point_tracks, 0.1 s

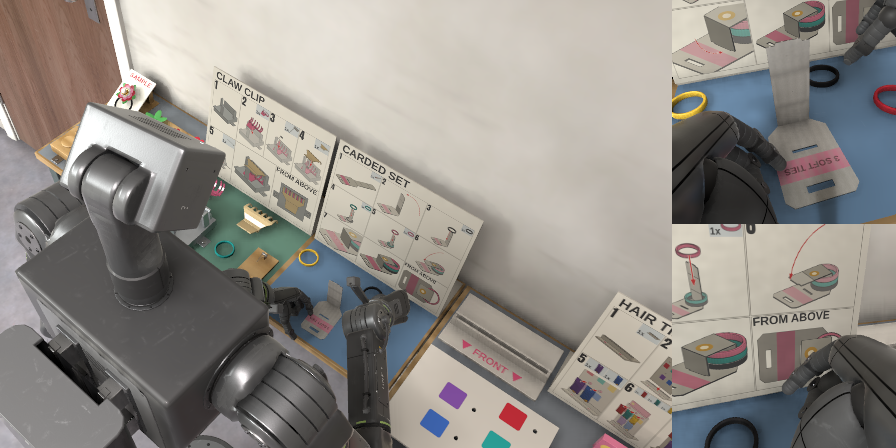R 97 156 1424, -26 4 97, 94 -22 26, 39, tips 13 4 104, 13 74 105, 5 36 63, -8 34 56, -18 33 50. L -72 206 1421, 37 79 49, -46 61 -64, 38, tips 13 -4 105, 13 -74 105, 5 -36 63, -8 -34 56, -18 -32 50. Base. Camera 1275, 7 -60 -79
0: (401.6, 301.6, 1.309)
1: (368.4, 300.8, 1.417)
2: (394.3, 293.9, 1.432)
3: (0.013, 0.004, 0.104)
4: (0.013, 0.074, 0.105)
5: (0.005, 0.036, 0.063)
6: (-0.008, 0.034, 0.056)
7: (-0.018, 0.033, 0.050)
10: (276.7, 278.6, 1.363)
11: (293.4, 331.7, 1.403)
12: (307.2, 312.0, 1.440)
13: (0.013, -0.004, 0.105)
14: (0.013, -0.074, 0.105)
15: (0.005, -0.036, 0.063)
16: (-0.008, -0.034, 0.056)
17: (-0.018, -0.032, 0.050)
base: (0.000, 0.000, 0.000)

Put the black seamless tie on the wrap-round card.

0: (399.5, 300.9, 1.319)
1: (367.0, 300.0, 1.428)
2: (392.2, 293.3, 1.443)
3: (0.013, 0.005, 0.104)
4: (0.013, 0.072, 0.105)
5: (0.005, 0.037, 0.063)
10: (276.6, 279.1, 1.366)
11: (293.0, 332.3, 1.404)
12: (306.6, 312.9, 1.442)
13: (0.013, -0.005, 0.105)
14: (0.011, -0.074, 0.105)
17: (-0.017, -0.032, 0.050)
